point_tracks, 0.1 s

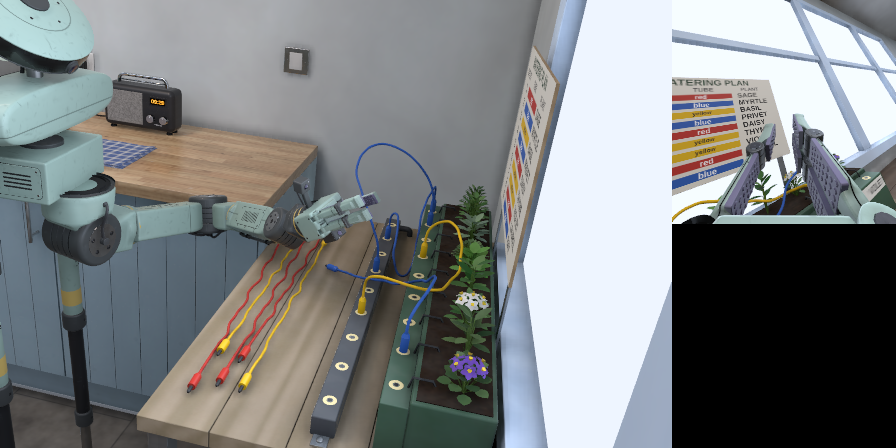R 48 -33 1067, 61 -17 -78, -62 51 -60, 21. Base. Camera 628, 10 -91 -40
0: (321.8, 216.1, 1.160)
1: (370.4, 197.4, 1.079)
2: (356.0, 209.4, 1.055)
base: (0.000, 0.000, 0.000)

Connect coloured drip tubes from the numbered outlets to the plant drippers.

0: (319.7, 194.8, 1.211)
1: (367.6, 194.4, 1.128)
2: (351.6, 206.1, 1.108)
